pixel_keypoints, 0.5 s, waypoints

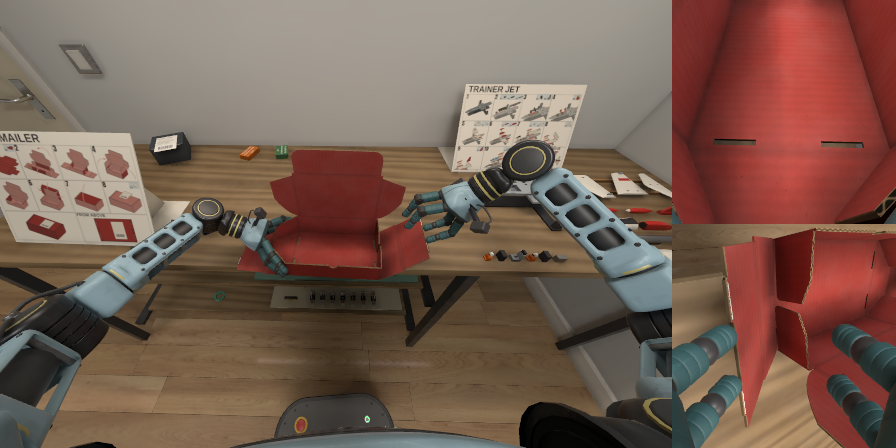R 195 4 521, -60 50 62, -80 -44 -41, 57, tips 18 -36 131, 19 37 131, -19 37 131, -19 -37 131. L -121 61 619, 87 37 34, -5 74 -67, 112, tips 18 91 116, 19 -78 123, -19 -78 123, -19 79 123. Base. Head -4 48. Camera 1342, 0 -67 -74

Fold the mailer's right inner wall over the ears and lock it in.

R665493597625540584605520587t500499500i500500500m500500500r500500500 L415513515452566515461510513t500499501i500505502m500509504r500490505 B500500500
